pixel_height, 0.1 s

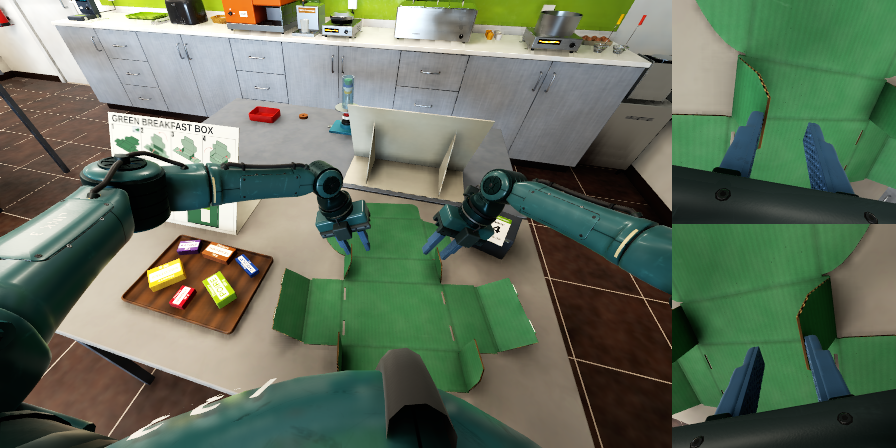R 238 508 420, -35 93 3, 93 36 -4, 39. L 51 508 433, 36 93 -1, 93 -36 -6, 38. Base. Head 12 45. Camera 602, 0 71 71, 100 0 0

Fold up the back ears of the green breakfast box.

R425257068501500509497 L362254066499500492501 B500500500 E499499
